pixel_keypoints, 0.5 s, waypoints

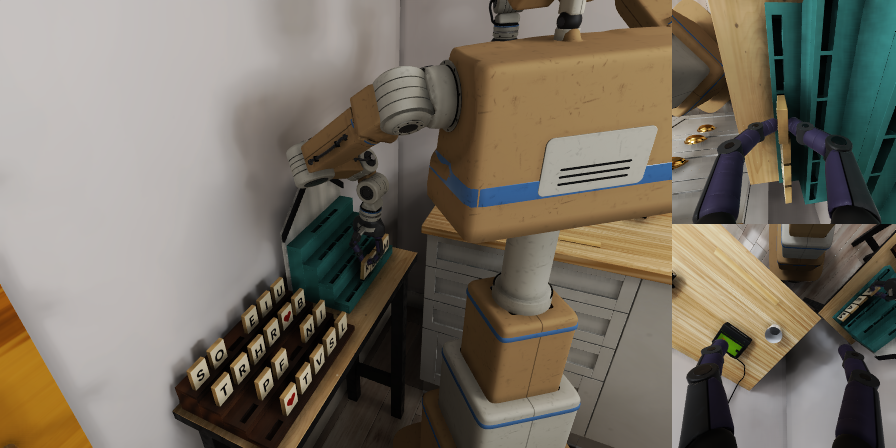R 431 -340 1187, 6 86 51, -98 14 -12, 126, tips 0 -74 146, 0 74 147. L 86 101 1289, -4 83 56, -89 -29 36, 7, tips 0 11 146, 0 -13 146. Base. Camera 1646, -6 -86 -51

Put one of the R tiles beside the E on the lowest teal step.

R665238500685304500634313500 L531501503525550501531554504t500490496i500515493 B500500500
